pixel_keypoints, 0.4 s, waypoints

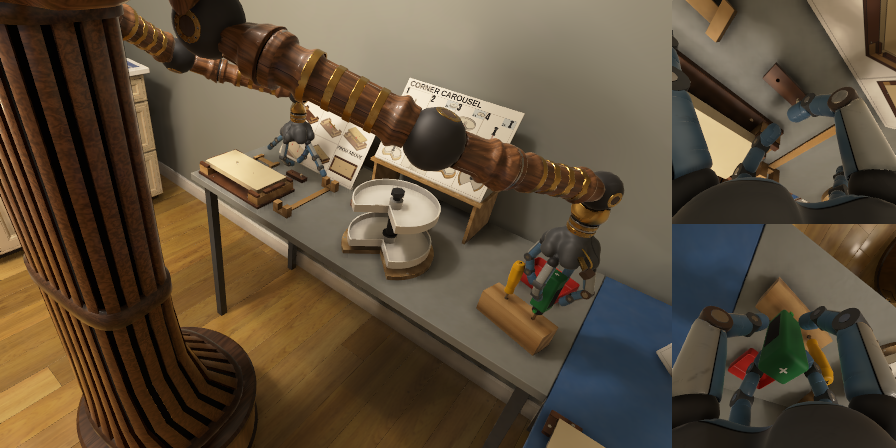R 524 159 1050, -9 81 58, -57 -52 64, 62, tips 0 -41 179, 41 0 179, 0 41 179, -41 0 179. L -159 -237 1680, -10 82 57, 64 -38 67, 20, tips 0 20 163, 146 0 158, 0 -20 163, -146 0 158. Base. Camera 866, 9 -81 -58

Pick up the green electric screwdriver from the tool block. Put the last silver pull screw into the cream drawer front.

R730539500726612498695579502t500500500i500500500m500500500r500500501 L466376510467416508462419513t500500500i500500500m500500500r500500500 B500500500
